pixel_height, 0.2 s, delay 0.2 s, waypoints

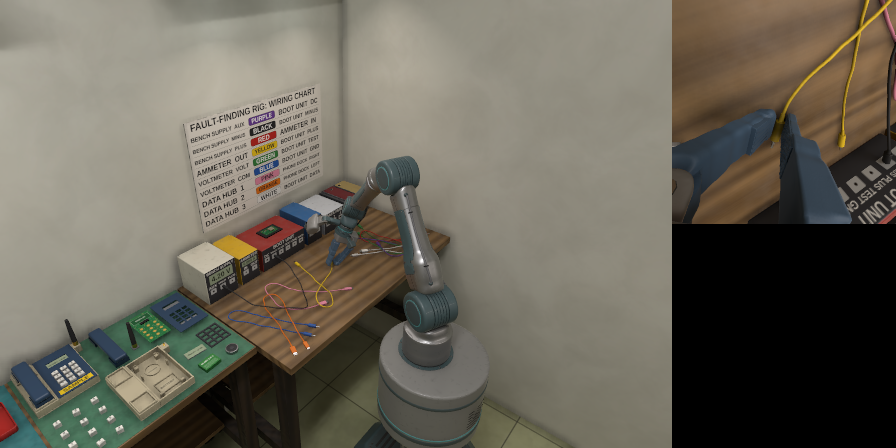R -37 1074 1526, -38 92 -9, -90 -39 -19, 12. Base. Camera 1087, -1 51 86, 100 1 0

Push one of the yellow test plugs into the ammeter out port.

R329262008500500500497 B500500500
